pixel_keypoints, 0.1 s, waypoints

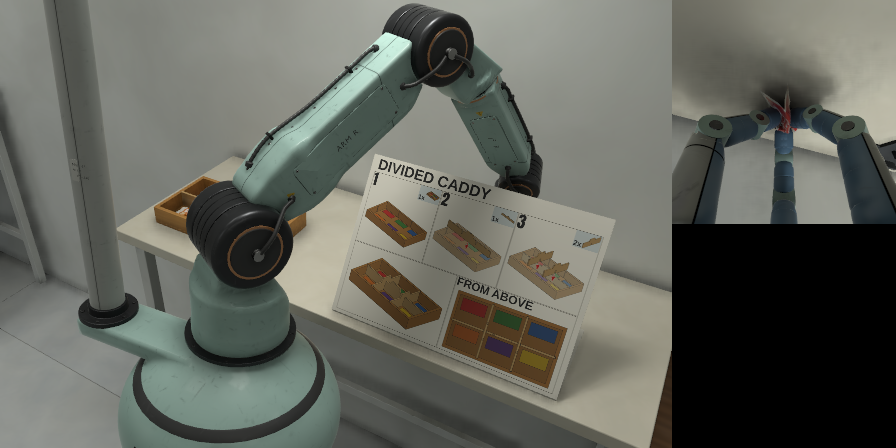R 324 49 1344, -2 53 85, -88 -40 24, 8, tips 0 -12 145, 10 6 145, -11 6 146. Base. Camera 1647, 1 -83 -55

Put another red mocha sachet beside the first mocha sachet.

R667475492657525493648519492t500499501i499500500m501499499 B500500500
